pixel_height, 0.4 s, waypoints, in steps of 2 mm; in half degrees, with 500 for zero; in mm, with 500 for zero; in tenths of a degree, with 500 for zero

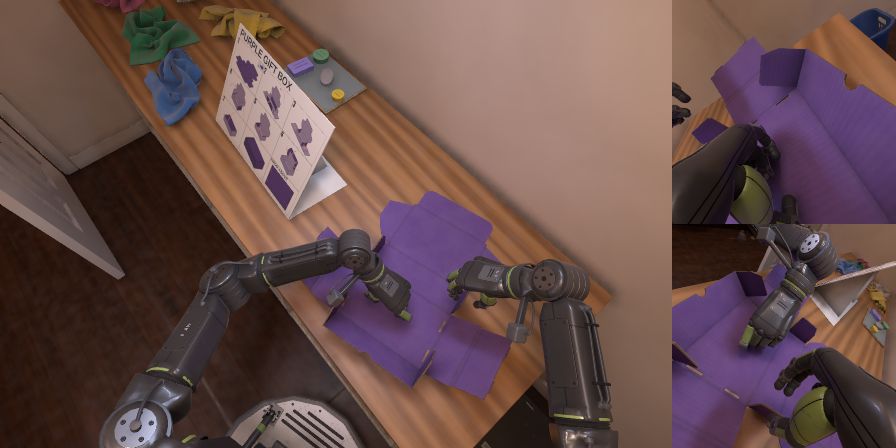R 277 788 226, 9 99 -7, -81 12 57, 28, tips 15 25 124, 24 68 125, 7 69 125, -10 40 66, -21 39 60. L 120 907 235, 2 100 1, -83 1 56, 28, tips 15 -17 107, 16 -77 108, 6 -43 75, -10 -40 66, -22 -39 60. Base. Camera 1666, 0 89 45, 100 0 0

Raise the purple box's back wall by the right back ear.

R467292417507500493501t500500500i500500500m500500500r500500500l500500500 L383310370500501502506t498502502i499493504m500500499r500500500l501500499 B500500500
